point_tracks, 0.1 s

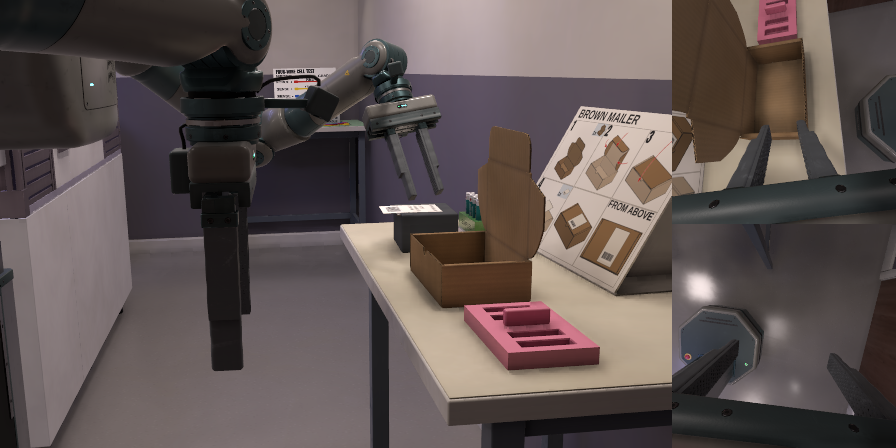R -92 90 666, 2 98 20, 7 20 -98, 128. L 153 -60 1293, 26 92 -30, -96 21 -20, 38. Base. Camera 350, -2 -98 -20
0: (225.7, 191.6, 0.642)
1: (236.9, 299.4, 0.738)
2: (225.8, 355.8, 0.594)
10: (403.6, 127.0, 1.328)
11: (407.8, 191.4, 1.287)
12: (439.0, 184.9, 1.299)
base: (0.000, 0.000, 0.000)

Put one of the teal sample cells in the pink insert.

0: (225.6, 191.5, 0.642)
1: (236.9, 299.2, 0.739)
2: (225.8, 355.8, 0.594)
10: (423.4, 119.8, 1.349)
11: (422.4, 187.3, 1.334)
12: (453.4, 181.2, 1.340)
